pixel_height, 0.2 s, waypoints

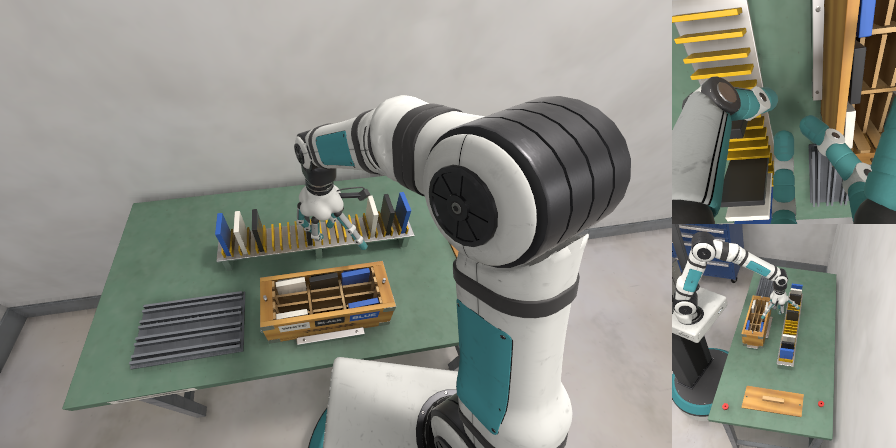R -33 612 465, 1 100 0, -78 0 -63, 28, tips 0 -22 147, 113 -36 129, 13 18 147, -13 18 146, -112 -36 129. Base. Camera 826, 0 79 62, 100 0 0

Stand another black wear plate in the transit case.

R313213223500529501500t500500500i500500500m500500500r500500500l500500501 B500500500
